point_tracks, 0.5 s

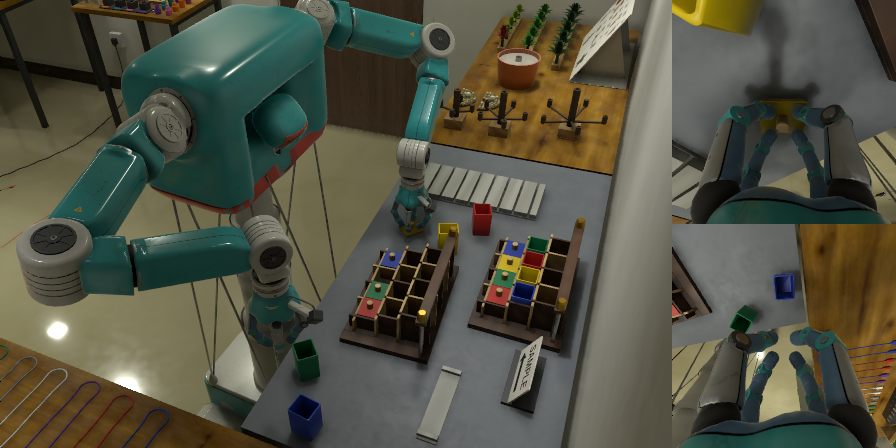R -98 199 1069, 4 79 61, -99 12 -10, 22, tips 0 -18 123, 18 0 123, 0 18 123, -18 0 123. L 196 -2 1621, 5 78 62, -32 60 -73, 29, tips 0 22 123, 21 0 123, 0 -21 123, -22 0 123. Base. Camera 1045, -5 -78 -62
0: (271.3, 287.8, 0.995)
1: (290.5, 336.4, 1.071)
2: (266.0, 339.8, 1.066)
3: (0.000, -0.018, 0.123)
4: (0.018, 0.000, 0.123)
5: (0.000, 0.018, 0.123)
6: (-0.018, 0.000, 0.123)
10: (411.2, 184.7, 1.546)
11: (407.6, 227.9, 1.603)
12: (411.9, 216.6, 1.639)
13: (0.000, 0.022, 0.123)
14: (0.021, 0.000, 0.123)
15: (0.000, -0.021, 0.123)
16: (-0.022, 0.000, 0.123)
base: (0.000, 0.000, 0.000)

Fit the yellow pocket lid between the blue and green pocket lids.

0: (271.2, 287.7, 0.995)
1: (290.4, 336.3, 1.071)
2: (266.0, 339.7, 1.067)
10: (411.0, 184.7, 1.546)
11: (407.9, 226.8, 1.607)
12: (411.3, 217.7, 1.636)
13: (0.000, 0.017, 0.123)
14: (0.016, 0.000, 0.123)
15: (0.000, -0.016, 0.123)
16: (-0.015, 0.000, 0.123)
